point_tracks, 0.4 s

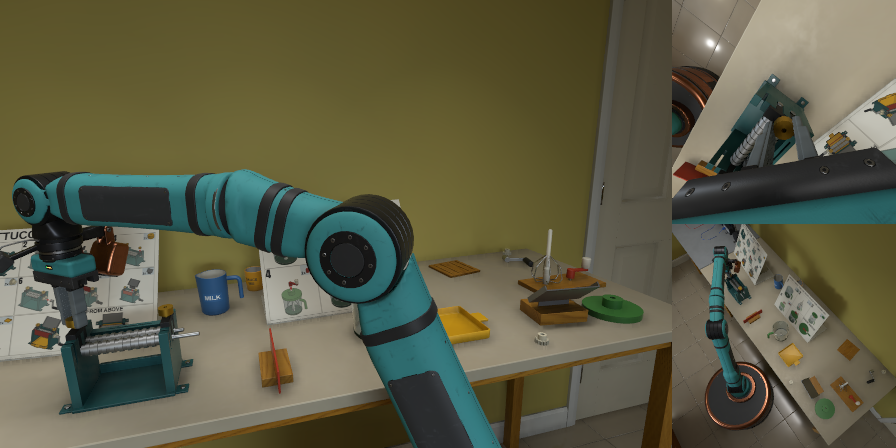R -478 173 739, 3 97 23, -91 -7 42, 25. Base. Camera 472, -3 -97 -23
0: (61.0, 254.9, 0.711)
1: (81.1, 319.8, 0.729)
2: (65.5, 315.7, 0.748)
base: (0.000, 0.000, 0.000)

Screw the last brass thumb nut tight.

0: (61.6, 255.1, 0.712)
1: (71.3, 320.3, 0.730)
2: (76.6, 315.4, 0.749)
